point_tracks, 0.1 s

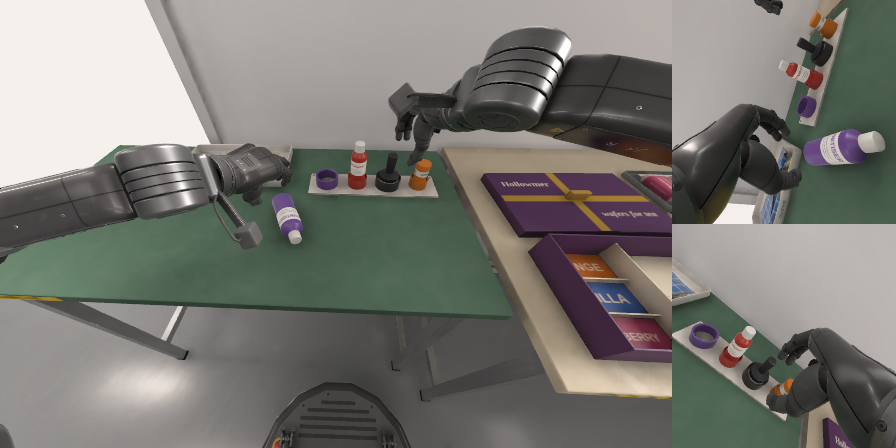R 142 -153 444, -4 41 91, -11 -91 40, 50, tips 15 14 125, 24 79 125, 7 79 125, -10 41 65, -21 39 59. L -138 -71 463, -15 19 97, -67 70 -24, 50, tips 15 -14 124, 24 -79 125, 6 -80 125, -10 -40 66, -21 -39 59. Base. Camera 1271, 0 -66 -75
0: (433.6, 87.8, 0.334)
1: (411.2, 160.0, 0.430)
2: (402.7, 132.7, 0.458)
3: (0.015, 0.014, 0.125)
4: (0.024, 0.079, 0.125)
5: (0.007, 0.079, 0.125)
6: (-0.010, 0.041, 0.065)
7: (-0.021, 0.039, 0.059)
10: (258.0, 162.0, 0.347)
11: (255.6, 200.0, 0.455)
12: (280.8, 177.4, 0.472)
13: (0.015, -0.014, 0.124)
14: (0.024, -0.079, 0.125)
15: (0.006, -0.080, 0.125)
16: (-0.010, -0.040, 0.066)
17: (-0.021, -0.039, 0.059)
base: (0.000, 0.000, 0.000)

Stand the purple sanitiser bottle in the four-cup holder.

0: (473.8, 91.7, 0.323)
1: (443.7, 167.2, 0.413)
2: (432.4, 140.1, 0.445)
4: (0.024, 0.080, 0.125)
6: (-0.010, 0.040, 0.065)
10: (272.3, 183.0, 0.343)
11: (262.2, 210.7, 0.451)
12: (291.2, 191.7, 0.468)
14: (0.024, -0.080, 0.125)
